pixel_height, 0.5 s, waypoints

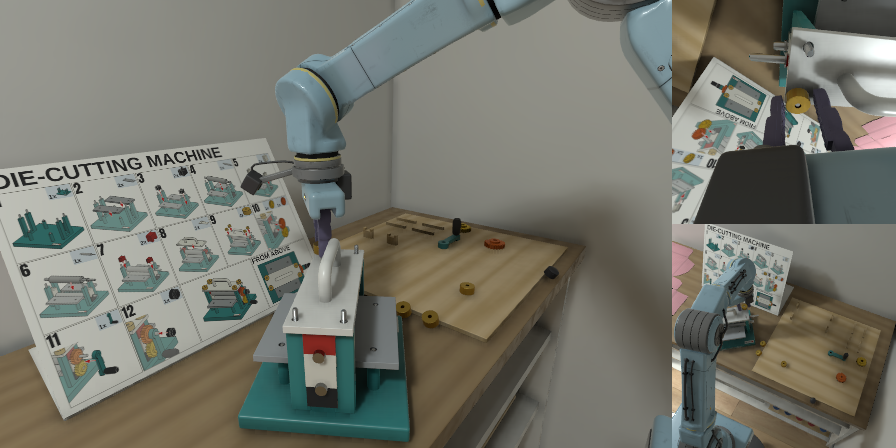R -27 193 511, 0 100 0, 18 0 -98, 30. Base. Camera 336, -1 32 95, 100 3 0

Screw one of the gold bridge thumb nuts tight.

R312240144500375500500 B500500500
